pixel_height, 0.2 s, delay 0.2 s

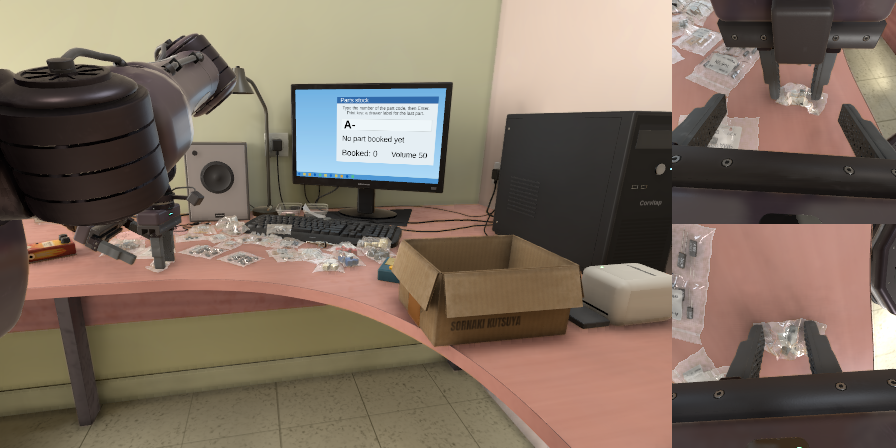R -384 307 796, 1 100 -2, -1 -2 -100, 38. L -436 281 808, 87 48 3, -1 8 -100, 108. Camera 321, 0 26 96, 100 -1 0

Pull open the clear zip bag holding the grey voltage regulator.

R164259014500500500500 L142246040
